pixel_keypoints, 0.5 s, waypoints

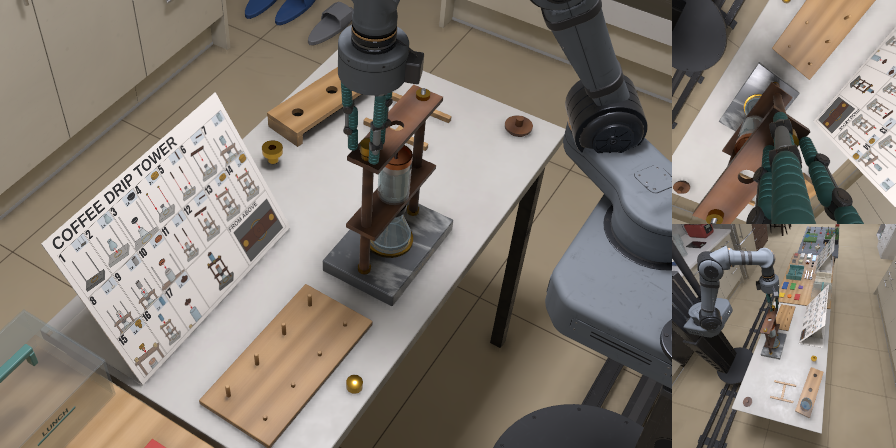R 51 -124 1497, -1 67 74, -69 53 -49, 35. Base. Camera 1369, 0 -67 -74

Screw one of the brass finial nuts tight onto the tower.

R535290500541370498523390502
